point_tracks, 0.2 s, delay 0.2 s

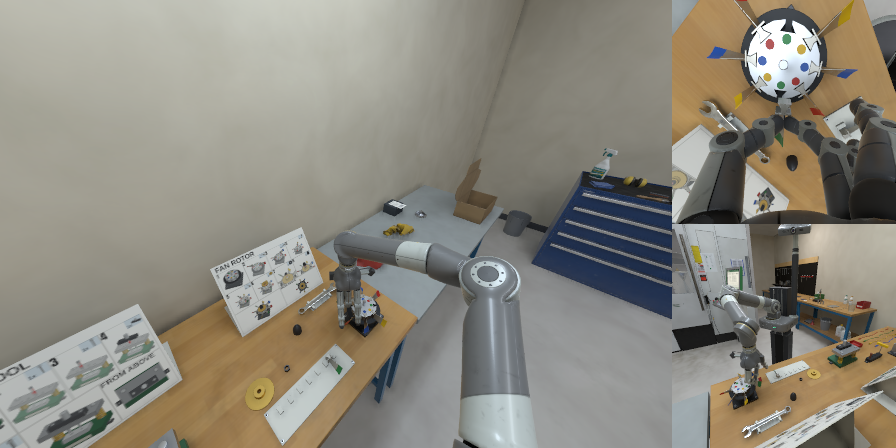R 41 298 902, 0 84 55, 9 54 -83, 0, tips 0 -12 175, 30 94 176, 0 8 178, -30 106 172. Base. Camera 870, 0 -84 -54
0: (346.1, 276.9, 0.836)
1: (345.0, 296.3, 0.910)
2: (345.7, 300.5, 0.894)
3: (0.000, -0.012, 0.175)
4: (0.030, 0.094, 0.176)
5: (0.000, 0.008, 0.178)
6: (-0.030, 0.106, 0.172)
base: (0.000, 0.000, 0.000)

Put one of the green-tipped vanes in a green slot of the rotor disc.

0: (346.9, 277.7, 0.849)
1: (345.9, 296.7, 0.923)
2: (346.5, 300.8, 0.907)
3: (0.000, 0.003, 0.168)
4: (0.030, 0.095, 0.176)
5: (0.000, -0.016, 0.164)
6: (-0.030, 0.108, 0.170)
